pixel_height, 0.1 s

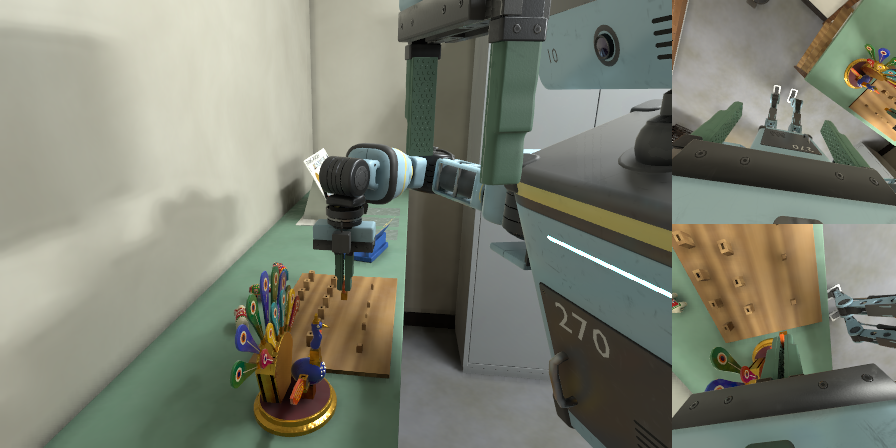R 13 354 793, -1 100 -1, 98 1 -18, 4. L 79 39 306, 0 100 0, -20 0 98, 110. Base. Camera 525, 0 28 96, 100 1 0

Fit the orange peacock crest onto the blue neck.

R335280195499500500496 L452149486
